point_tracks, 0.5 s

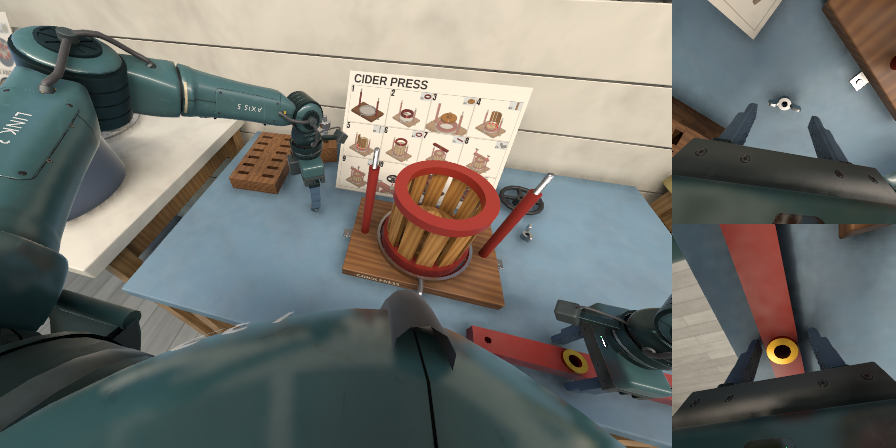R 403 239 427, 0 64 77, 25 -75 62, 66. L -61 -81 631, 1 63 78, 29 74 -61, 72. Base. Head 14 51. Camera 1220, 0 -63 -77
0: (631.5, 342.7, 0.334)
1: (576.1, 389.7, 0.400)
2: (559.7, 335.6, 0.453)
10: (306.6, 151.3, 0.538)
11: (315.6, 203.8, 0.603)
12: (307.2, 180.0, 0.659)
base: (0.000, 0.000, 0.000)
head: (0.249, 0.885)

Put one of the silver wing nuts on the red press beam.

0: (631.3, 343.0, 0.334)
1: (571.5, 374.2, 0.414)
2: (563.8, 348.8, 0.438)
head: (0.247, 0.885)
